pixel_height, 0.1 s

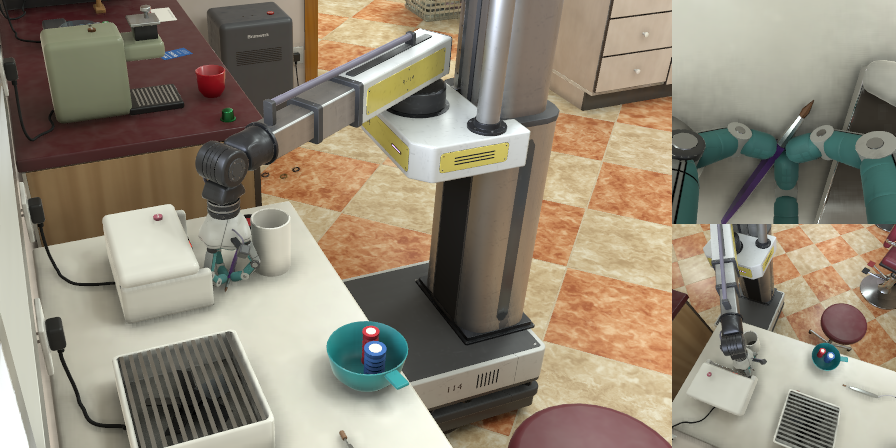R -197 929 1248, -2 100 -4, -100 -2 2, 6, tips 0 -15 132, 9 5 131, -5 5 132. Camera 929, 1 54 84, 100 -1 0

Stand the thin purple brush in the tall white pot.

R226278001500500500494t500504499i498498499m502496498
